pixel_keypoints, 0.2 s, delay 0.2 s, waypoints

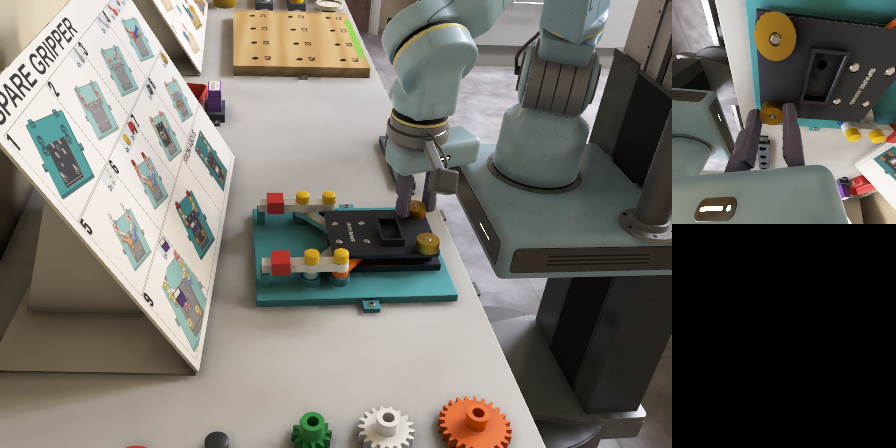R 85 -23 832, -6 83 55, -90 19 -39, 25. Camera 1337, 7 -83 -55

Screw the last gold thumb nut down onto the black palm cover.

R582328513583470494554458529
